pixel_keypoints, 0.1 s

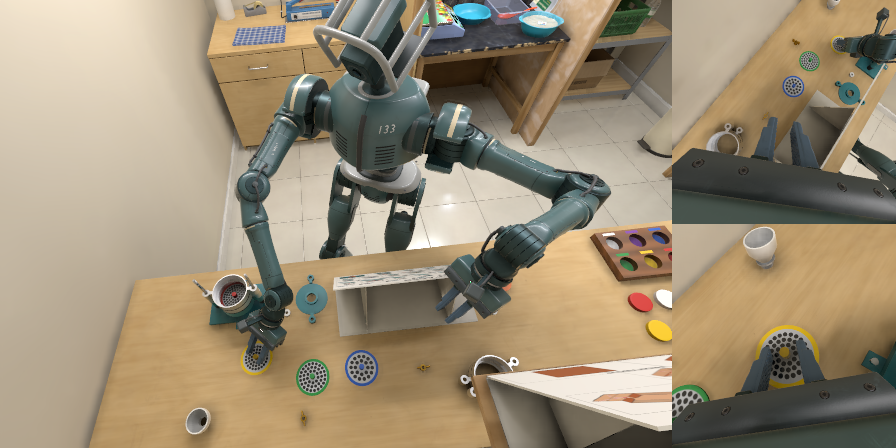R -232 376 916, -38 86 33, -78 -49 39, 34. L 232 183 665, -37 70 61, -49 -71 51, 20. Base. Camera 983, -6 -56 -83

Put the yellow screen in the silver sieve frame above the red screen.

R432646505 L647578500 B500500500
